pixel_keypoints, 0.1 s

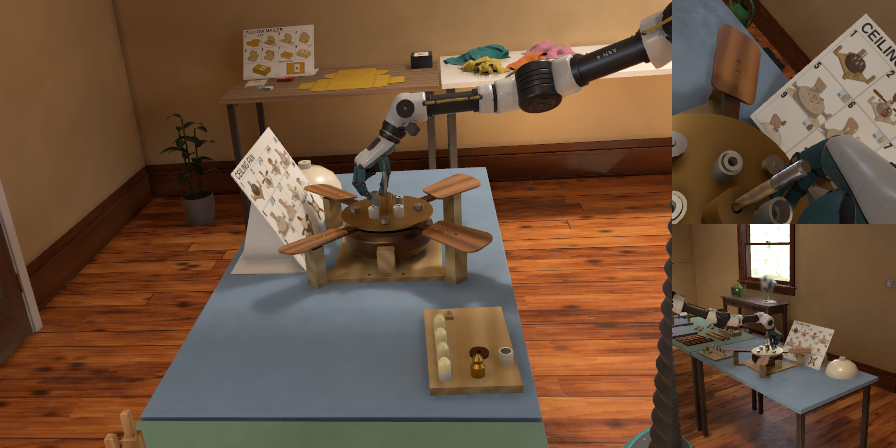R 97 -80 1777, 12 92 38, -97 19 -16, 18, tips 15 31 124, 24 64 125, 7 64 125, -10 43 56, -22 42 51. Base. Camera 1524, -9 -92 -38

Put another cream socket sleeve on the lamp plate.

R533386501542453501533455502t501509497i498494498m500495498r500499500l500500500 B500500500
